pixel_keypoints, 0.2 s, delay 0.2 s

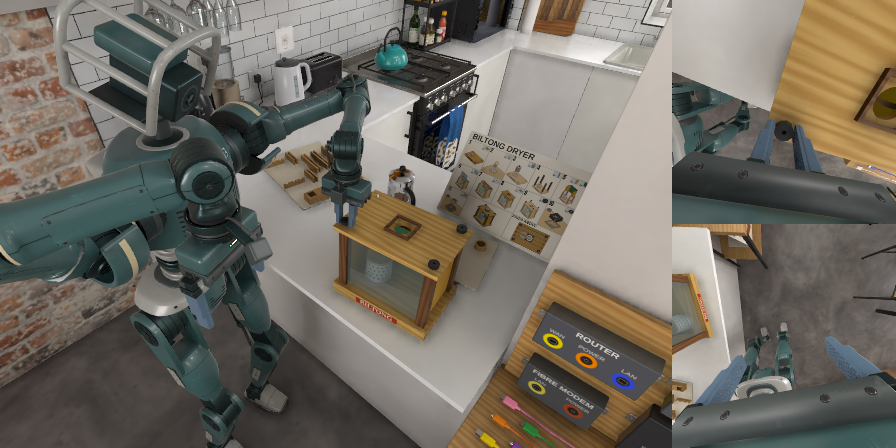R -153 97 597, 0 76 65, -47 58 -67, 110. L 24 -11 1002, 0 76 64, 85 34 -40, 25. Base. Camera 899, 0 -76 -65

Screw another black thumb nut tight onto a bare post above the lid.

R381506500 L509433501510500496508486506
